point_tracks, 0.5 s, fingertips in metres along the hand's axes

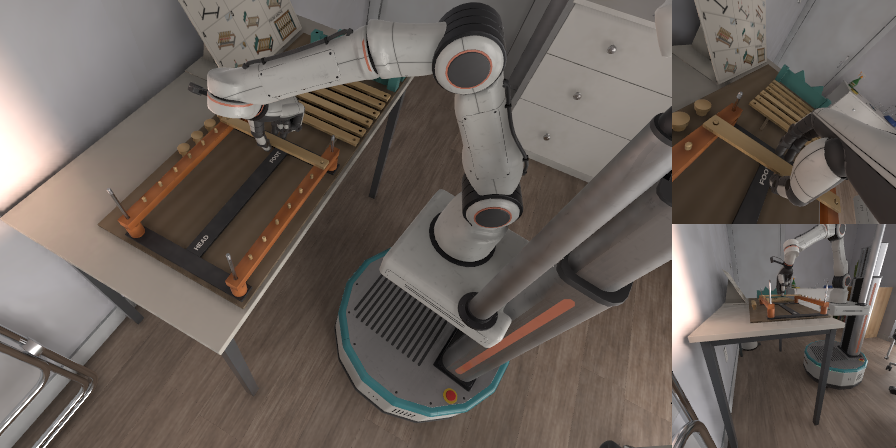R -163 -223 1007, -6 50 86, 47 -75 47, 34, tips 21 39 176, 34 94 178, 8 95 178, -14 59 84, -31 57 76. Base. Camera 1617, 8 -53 -84
0: (267.9, 100.9, 0.903)
1: (266.1, 143.5, 0.994)
2: (277.6, 130.0, 1.019)
3 thumb: (0.021, 0.039, 0.176)
4 index: (0.034, 0.094, 0.178)
5 middle: (0.008, 0.095, 0.178)
6 ring: (-0.014, 0.059, 0.084)
7 little: (-0.031, 0.057, 0.076)
base: (0.000, 0.000, 0.000)

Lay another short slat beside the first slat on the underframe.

0: (276.0, 83.3, 0.895)
1: (273.8, 127.5, 0.986)
2: (284.5, 115.0, 1.010)
3 thumb: (0.022, 0.041, 0.176)
4 index: (0.034, 0.092, 0.178)
5 middle: (0.009, 0.093, 0.178)
6 ring: (-0.014, 0.057, 0.093)
7 little: (-0.030, 0.055, 0.084)
